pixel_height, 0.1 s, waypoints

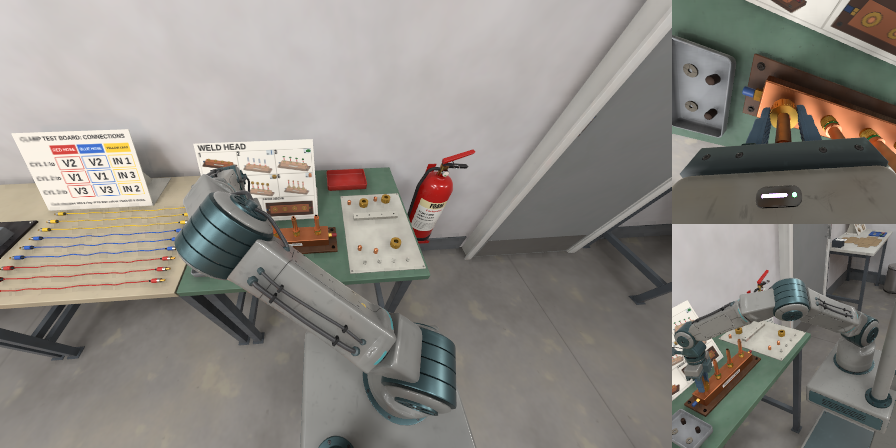R -289 606 480, 0 100 0, 88 0 48, 35. Base. Head -2 50. Camera 678, 0 76 65, 100 0 0

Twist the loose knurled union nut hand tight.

R252231070501499499490 B500500500 E501500
